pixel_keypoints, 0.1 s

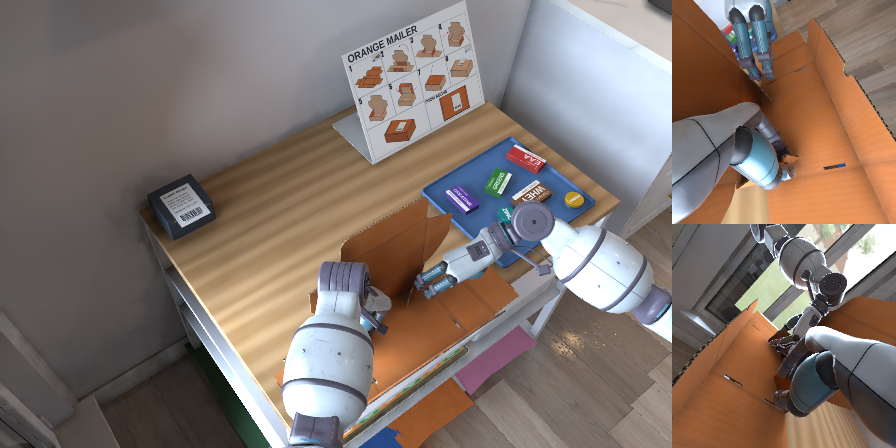R 222 141 1337, -44 51 74, -80 14 -58, 26, tips 21 36 153, 30 80 155, 5 84 155. L 52 244 1297, -22 76 61, -60 39 -70, 0, tips 23 -41 153, 30 -60 153, 6 -59 151. Base. Camera 1996, 1 -61 -79

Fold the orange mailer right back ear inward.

R643553517613590511598594505t500500500i500500500m500500500 L536616512518680507525670511t501474491i499512494m500501499 B500500500
